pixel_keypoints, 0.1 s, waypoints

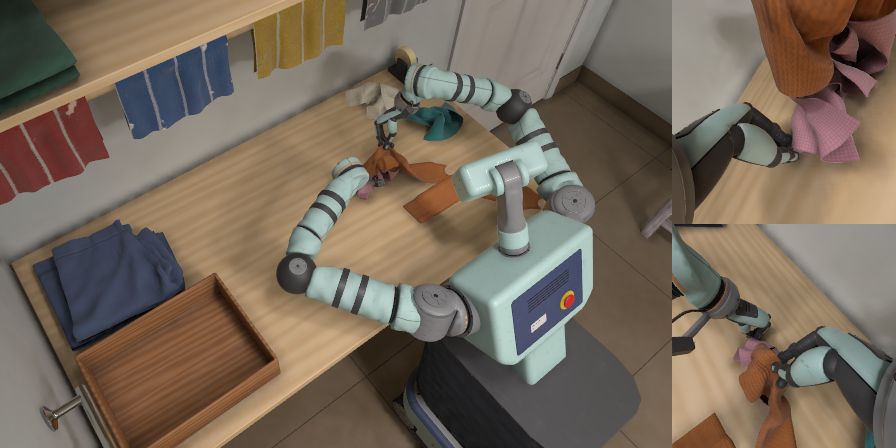R 136 -205 1481, 9 87 48, -83 -20 53, 0, tips 19 44 101, 19 55 108, 4 31 99. L 23 -104 1568, -2 54 84, 22 82 -53, 0, tips 12 -33 105, 18 -41 105, 4 -34 103. Base. Camera 2052, 2 -56 -83

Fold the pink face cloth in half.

R548320498553386502546384502t499523485i495464484m500499500 L503400493502447492501435495t506464479i496524486m501507494 B500499500
